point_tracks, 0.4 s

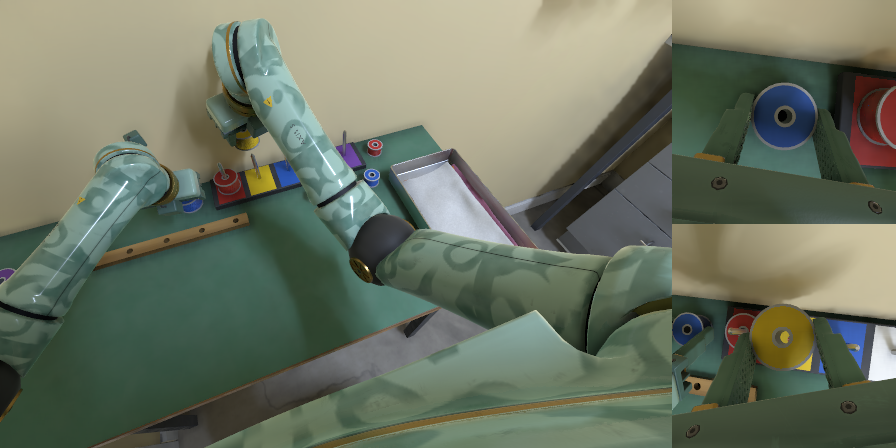R -171 -172 559, -32 14 94, 77 -54 34, 48. L -314 -56 625, -13 6 99, 97 -21 14, 49. Base. Head -20 57. Camera 524, 0 -54 -84
0: (246.4, 96.8, 0.447)
1: (227.7, 139.2, 0.548)
2: (259.3, 123.6, 0.571)
10: (159.0, 186.0, 0.506)
11: (202.1, 193.0, 0.630)
12: (168.2, 199.6, 0.621)
base: (0.000, 0.000, 0.000)
head: (-0.353, 1.001)

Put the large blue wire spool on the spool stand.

0: (249.6, 107.2, 0.463)
1: (233.7, 145.6, 0.566)
2: (259.7, 132.4, 0.586)
10: (159.1, 186.4, 0.507)
11: (199.7, 193.8, 0.630)
12: (170.7, 199.5, 0.622)
head: (-0.354, 1.001)
